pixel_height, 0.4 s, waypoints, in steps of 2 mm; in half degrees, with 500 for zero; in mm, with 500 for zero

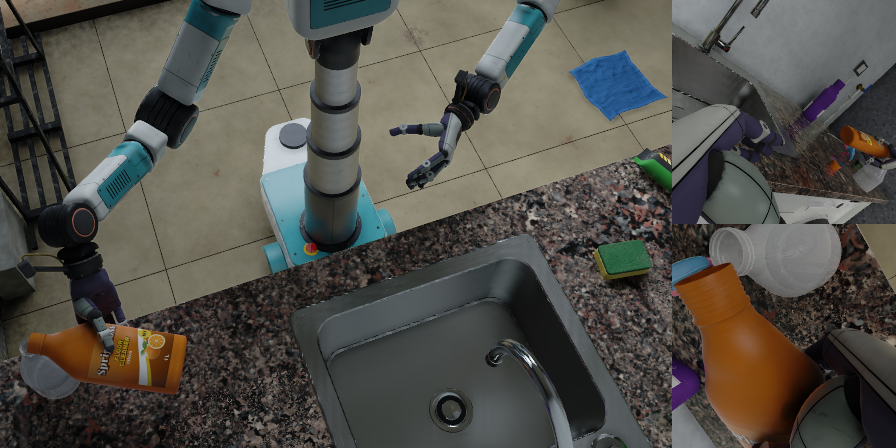R -350 1181 396, 52 8 -85, -24 97 -5, 54, tips 15 13 123, 22 82 123, 4 82 123, -12 81 119, -28 74 107. L 167 1221 825, -96 14 -24, -24 0 97, 93, tips 15 10 122, 21 -104 119, 4 -105 123, -13 -106 120, -28 -101 99. Camera 2249, 2 88 48, 100 -2 0

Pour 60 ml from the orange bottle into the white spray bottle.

R107350536500500499485t505550478i499465493m500477495r500493499l501495500 L403153515500501500500t500499500i500500500m500500500r500500500l500500500
